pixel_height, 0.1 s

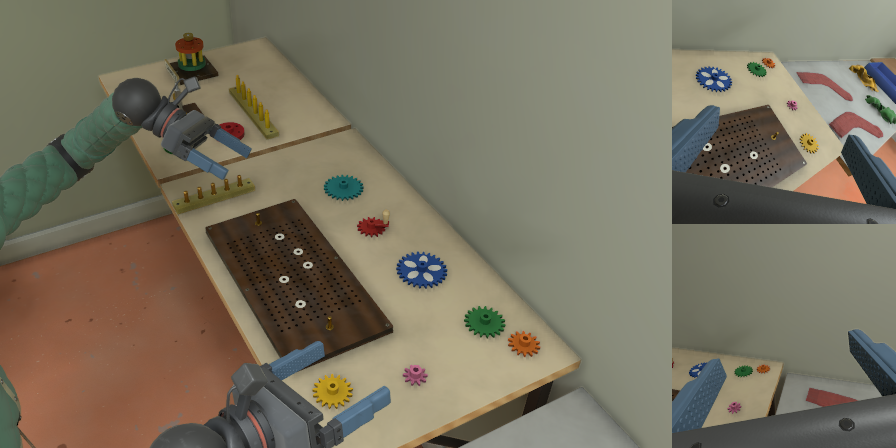R 17 696 538, 78 7 63, 62 -25 -74, 110. L -185 809 1115, 86 39 -34, -25 -27 -93, 110. Base. Camera 1121, 1 65 76, 100 -1 0

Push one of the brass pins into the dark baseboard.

R344374425 L240162294503493514500
